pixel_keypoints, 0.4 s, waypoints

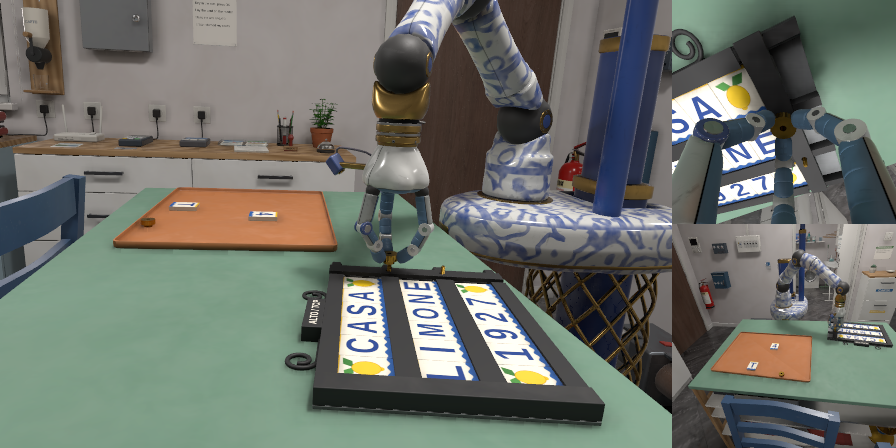R 76 38 730, -4 97 24, 81 -11 57, 19, tips 0 -18 146, 15 8 146, -15 8 146. Base. Camera 259, 4 -97 -24

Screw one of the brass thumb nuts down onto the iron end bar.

R559420503546548509559544497t500511495i488491493m511492494 B500500500
